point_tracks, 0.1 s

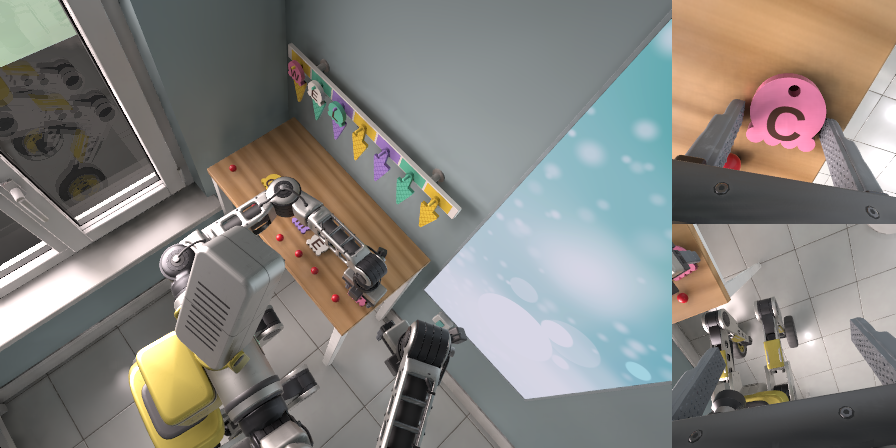R 127 276 869, -8 42 90, 54 78 -32, 110. L 65 196 1206, -8 42 90, 72 65 -24, 66. Base. Camera 1178, 8 -42 -90
0: (412.6, 351.2, 0.761)
1: (379.7, 332.8, 0.890)
2: (417.7, 389.8, 0.849)
10: (364.6, 280.1, 1.098)
11: (370.0, 304.0, 1.196)
12: (347.2, 282.8, 1.217)
base: (0.000, 0.000, 0.000)

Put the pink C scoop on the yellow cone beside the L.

10: (364.6, 280.1, 1.098)
11: (363.5, 297.8, 1.202)
12: (353.7, 288.7, 1.210)
